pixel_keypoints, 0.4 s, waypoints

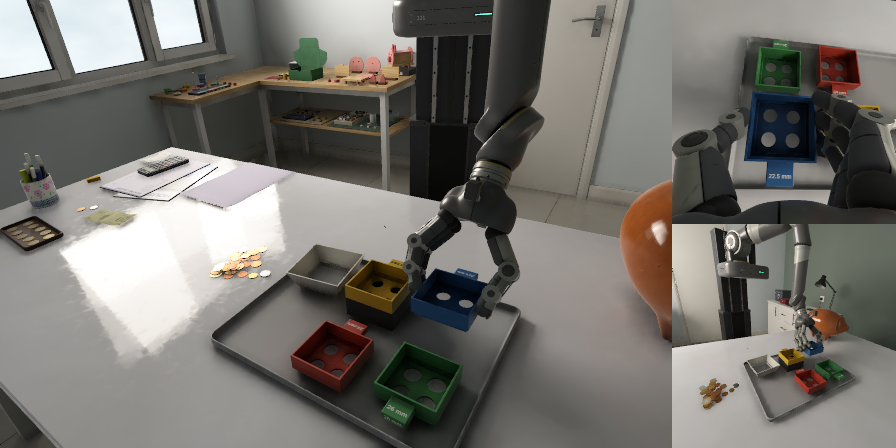R 176 101 666, -37 93 -9, -82 -28 50, 88, tips 0 -57 176, 30 44 178, 0 54 178, -30 52 178. Base. Camera 1269, -8 -87 -48

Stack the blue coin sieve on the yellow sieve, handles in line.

R599446526600564534547537521t500514499i500498499m500488499r500490499 B500500500
